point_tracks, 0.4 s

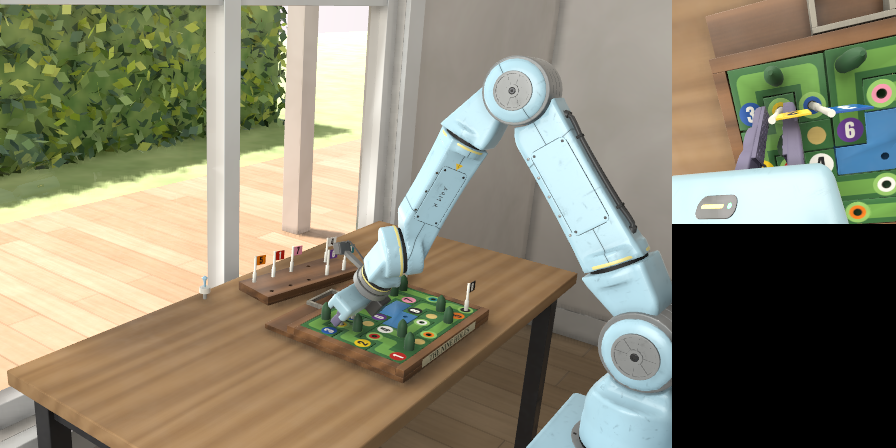R 17 166 1358, -47 63 61, 60 -28 75, 17. Base. Camera 1407, 5 -95 -31
0: (377.5, 275.0, 1.285)
1: (338.0, 317.6, 1.344)
2: (350.0, 310.0, 1.372)
base: (0.000, 0.000, 0.000)

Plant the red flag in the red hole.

0: (386.7, 266.9, 1.270)
1: (346.4, 310.3, 1.329)
2: (358.4, 302.8, 1.357)
